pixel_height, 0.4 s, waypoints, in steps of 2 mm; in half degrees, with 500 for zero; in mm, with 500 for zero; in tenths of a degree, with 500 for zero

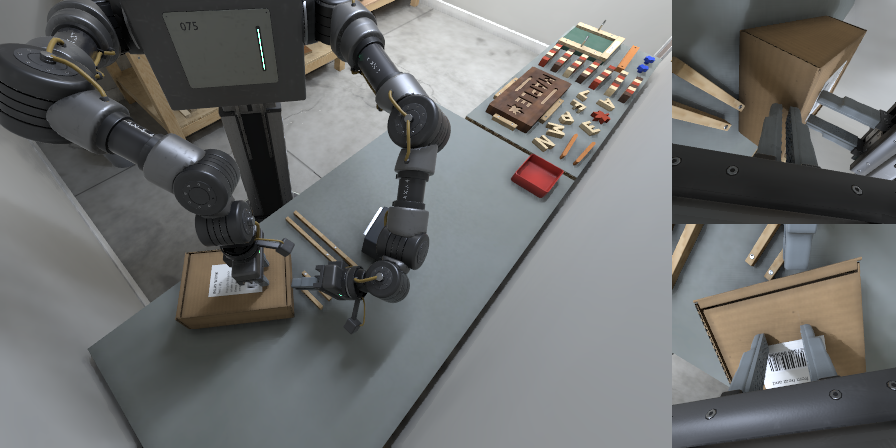R -136 636 273, 14 99 1, 12 0 -99, 35. L -56 656 254, -86 48 15, -49 -87 -6, 6. Base. Camera 1594, 3 84 54, 100 -4 0

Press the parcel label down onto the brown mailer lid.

R234257512500499505531 L311278488501500499551 B500500500
